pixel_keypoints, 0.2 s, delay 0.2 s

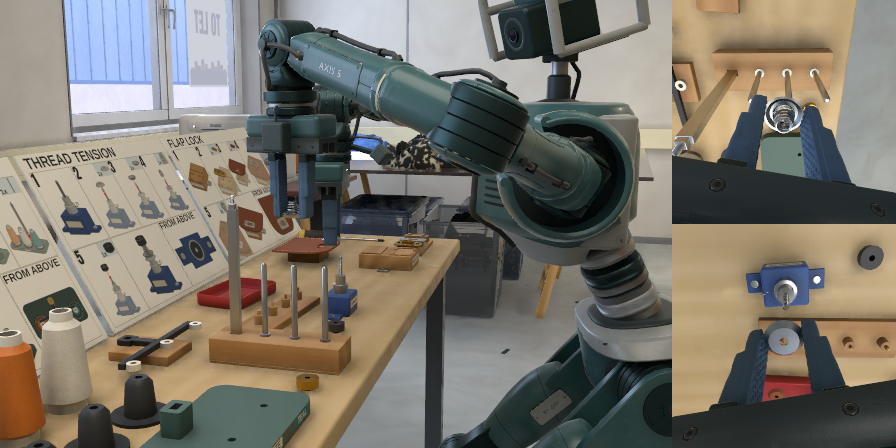R -7 19 1226, 1 98 18, -12 17 -98, 29. L -56 -21 997, 2 98 18, 87 7 -49, 29. Base. Camera 358, -1 -98 -17

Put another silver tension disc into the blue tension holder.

R503414496504524485503527508 L454337500463475507450474493 B500500500
